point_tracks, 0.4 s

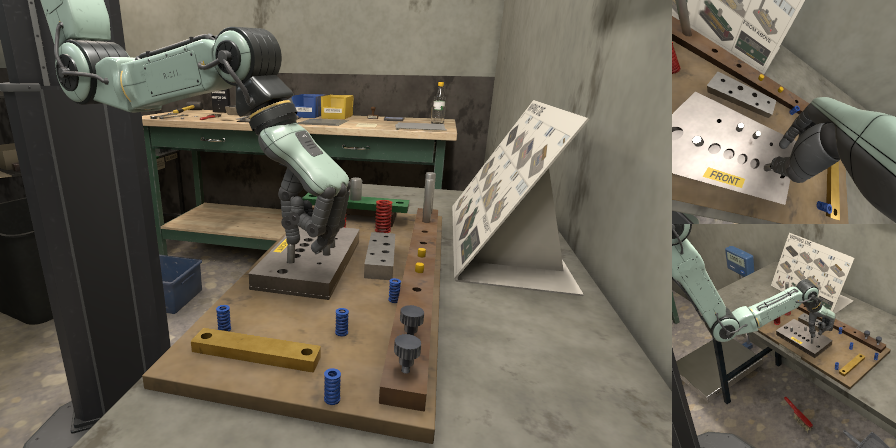R -45 21 652, -20 90 38, 90 32 -30, 8, tips 20 37 149, 21 76 150, 8 52 89, -13 48 79. Base. Camera 321, 2 -94 -33
0: (320.0, 158.9, 0.607)
1: (296.4, 233.9, 0.656)
2: (313.1, 240.2, 0.648)
3: (0.020, 0.037, 0.149)
4: (0.021, 0.076, 0.150)
5: (0.008, 0.052, 0.089)
6: (-0.013, 0.048, 0.079)
base: (0.000, 0.000, 0.000)

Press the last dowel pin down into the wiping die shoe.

0: (319.4, 173.0, 0.614)
1: (298.3, 247.0, 0.662)
2: (310.1, 251.6, 0.656)
3: (0.019, 0.036, 0.148)
4: (0.020, 0.076, 0.150)
5: (0.008, 0.052, 0.090)
6: (-0.013, 0.049, 0.079)
